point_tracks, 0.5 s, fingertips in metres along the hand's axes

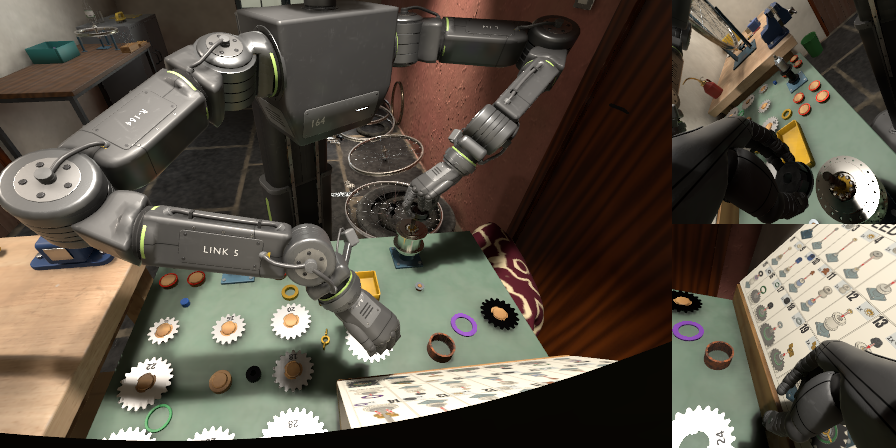R 70 181 507, 14 63 77, 78 41 -47, 10, tips 13 23 105, 13 55 105, 5 37 62, -9 34 55, -18 33 50. L 183 -30 668, 0 75 66, 96 -18 20, 29, tips 13 -18 104, 20 -58 105, 5 -60 106, -9 -35 47, -18 -35 43. Base. Camera 1404, 0 -75 -66
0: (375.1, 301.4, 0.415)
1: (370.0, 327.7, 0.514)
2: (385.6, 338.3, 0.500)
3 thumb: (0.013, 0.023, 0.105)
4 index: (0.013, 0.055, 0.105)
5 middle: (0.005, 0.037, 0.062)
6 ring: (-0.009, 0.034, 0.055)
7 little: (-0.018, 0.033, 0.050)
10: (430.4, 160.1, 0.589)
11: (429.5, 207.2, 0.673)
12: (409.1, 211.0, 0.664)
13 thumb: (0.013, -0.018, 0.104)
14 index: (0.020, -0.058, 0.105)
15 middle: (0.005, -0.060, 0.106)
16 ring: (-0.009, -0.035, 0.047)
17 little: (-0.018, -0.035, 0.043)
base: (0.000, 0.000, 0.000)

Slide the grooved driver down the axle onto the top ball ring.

0: (375.2, 301.3, 0.415)
1: (370.0, 327.5, 0.514)
2: (385.7, 338.2, 0.500)
4 index: (0.013, 0.056, 0.105)
7 little: (-0.017, 0.033, 0.049)
10: (426.6, 155.9, 0.613)
11: (423.7, 203.5, 0.693)
12: (408.5, 203.6, 0.693)
13 thumb: (0.015, -0.033, 0.101)
14 index: (0.019, -0.050, 0.103)
15 middle: (0.005, -0.051, 0.103)
